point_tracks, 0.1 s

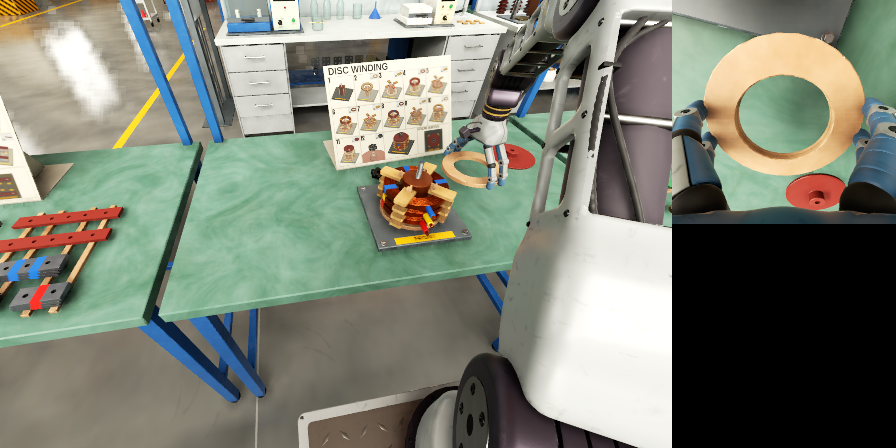R 383 -158 775, 0 69 72, -40 -66 64, 126, tips 19 -84 140, 18 85 139, -18 85 140, -18 -85 140. Base. Camera 1374, 0 -69 -72
0: (488.1, 126.6, 0.688)
1: (491.0, 181.5, 0.728)
2: (453.6, 154.0, 0.821)
3: (0.019, -0.084, 0.140)
4: (0.018, 0.085, 0.139)
5: (-0.018, 0.085, 0.140)
6: (-0.018, -0.085, 0.140)
base: (0.000, 0.000, 0.000)

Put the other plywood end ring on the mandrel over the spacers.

0: (488.1, 108.1, 0.640)
1: (482.3, 169.4, 0.675)
2: (459.4, 139.3, 0.777)
3: (0.019, -0.046, 0.150)
4: (0.018, 0.029, 0.149)
5: (-0.018, 0.027, 0.149)
6: (-0.018, -0.027, 0.149)
